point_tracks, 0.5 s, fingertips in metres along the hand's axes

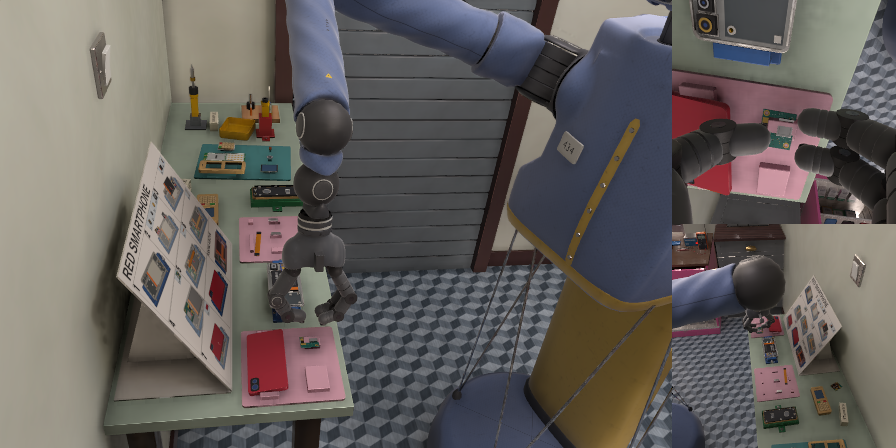R -45 175 1078, -5 93 38, 97 -5 24, 19, tips 0 -22 159, 15 19 160, -15 20 160. Camera 800, 7 -82 -56
0: (312.6, 259.5, 1.033)
1: (300.1, 319.3, 1.073)
2: (320.8, 317.4, 1.082)
3 thumb: (0.000, -0.022, 0.159)
4 index: (0.015, 0.019, 0.160)
5 middle: (-0.015, 0.020, 0.160)

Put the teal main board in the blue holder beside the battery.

0: (314.3, 268.8, 1.048)
1: (304.6, 330.2, 1.078)
2: (320.0, 328.7, 1.086)
3 thumb: (0.000, -0.018, 0.157)
4 index: (0.015, 0.015, 0.159)
5 middle: (-0.015, 0.016, 0.159)
